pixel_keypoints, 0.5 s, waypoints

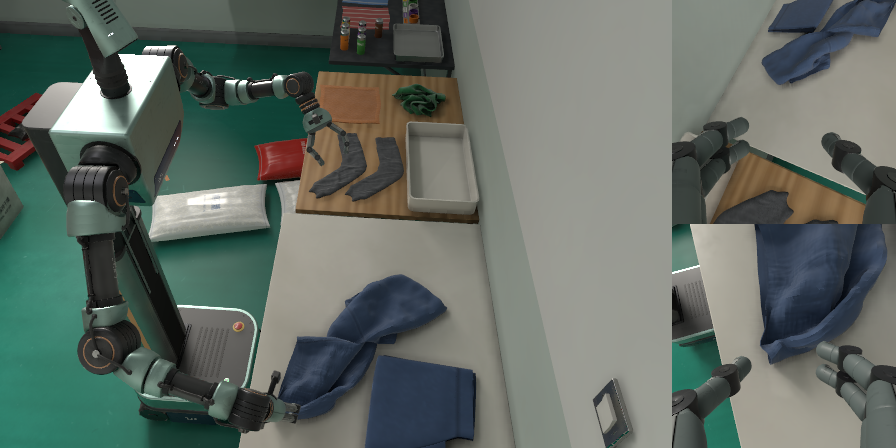R -145 451 1263, 14 31 94, 95 22 -21, 59, tips 0 -39 145, 12 37 147, -12 37 147. L -8 -214 1579, 44 89 14, -90 43 10, 66, tips 0 44 146, 12 -40 147, -12 -40 147. Base. Camera 1336, 1 -67 -74

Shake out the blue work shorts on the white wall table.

R429749489429743490456756490t500500500i500500500m500500500 L484365512485426515508414515t500495500i500502500m500501500 B500500499
